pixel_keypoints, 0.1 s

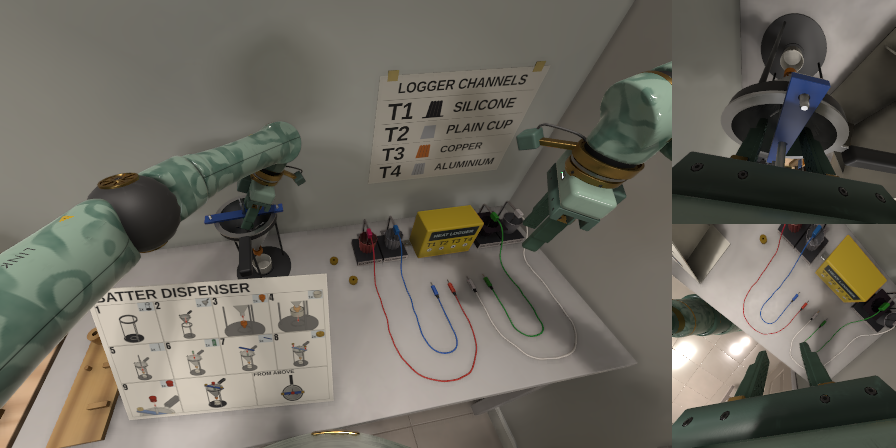R 320 12 443, -8 65 76, 44 -66 61, 44. L -214 -18 653, -48 69 54, 24 70 -67, 46. Base. Head 0 47. Camera 1538, 0 -68 -73

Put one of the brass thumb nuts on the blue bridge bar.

R752423499 L423406453407484457406456459 B500500500
